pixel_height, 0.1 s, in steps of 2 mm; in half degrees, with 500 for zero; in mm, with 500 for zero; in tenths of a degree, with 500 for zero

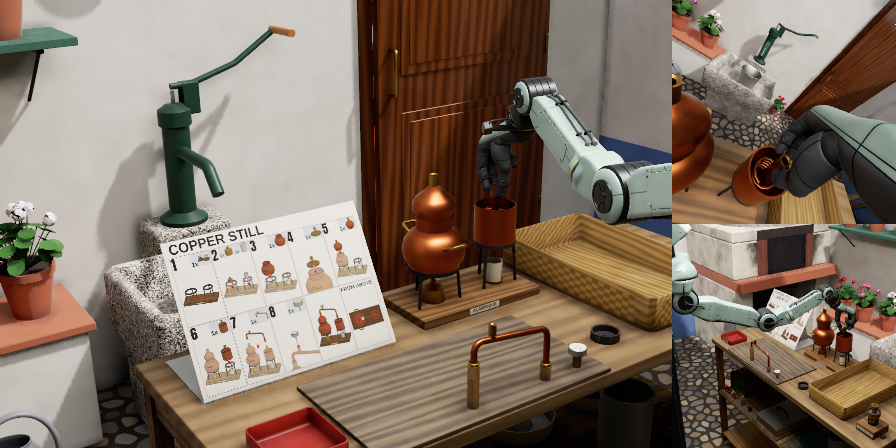R 327 617 1899, 1 100 5, -28 -5 96, 25, tips 19 34 148, 31 77 150, 8 78 150, -13 49 75. Base. Camera 1706, -1 34 94, 100 3 0

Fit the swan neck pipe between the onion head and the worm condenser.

R495183546500500500504t500497500i500503500m500502500r500500503 B500500500
